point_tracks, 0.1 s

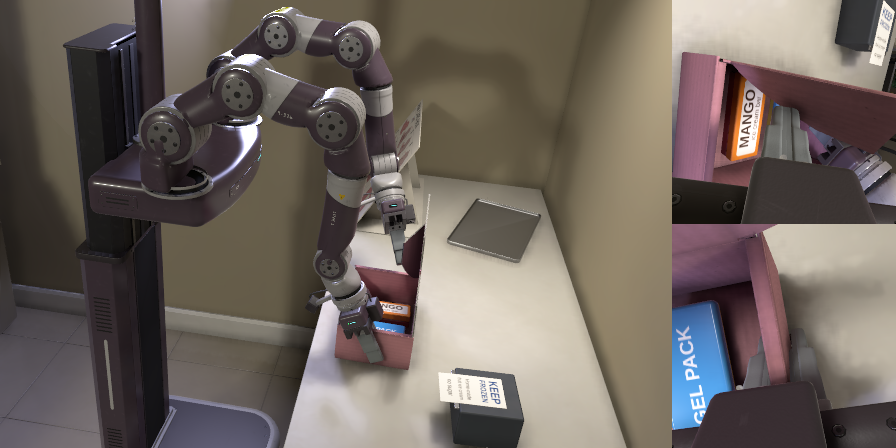R 79 256 1337, 38 85 35, -18 44 -88, 13. L 144 76 1462, 17 94 -29, -7 -28 -96, 0. Base. Camera 1667, 8 -88 -46
0: (352.4, 302.4, 1.294)
1: (375.8, 346.3, 1.351)
2: (373.7, 356.5, 1.322)
10: (390.7, 206.1, 1.497)
11: (401.4, 256.6, 1.453)
12: (401.2, 258.7, 1.472)
base: (0.000, 0.000, 0.000)

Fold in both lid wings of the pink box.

0: (352.6, 303.6, 1.296)
1: (375.7, 349.4, 1.347)
2: (374.4, 355.6, 1.330)
10: (403.0, 213.4, 1.483)
11: (414.1, 264.5, 1.439)
12: (413.7, 266.6, 1.458)
